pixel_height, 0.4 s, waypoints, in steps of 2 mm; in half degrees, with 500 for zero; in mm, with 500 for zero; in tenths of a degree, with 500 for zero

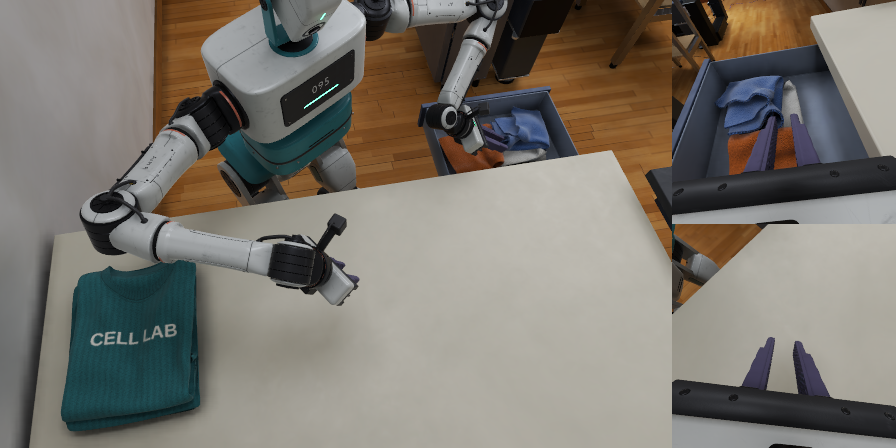R 3 880 341, 31 91 29, 68 0 -74, 30. L 450 1103 823, 77 62 13, 17 1 -99, 22. Base. Camera 1871, -2 89 46, 100 2 0

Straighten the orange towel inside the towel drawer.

R345274495 L507147369500500500500 B500500500
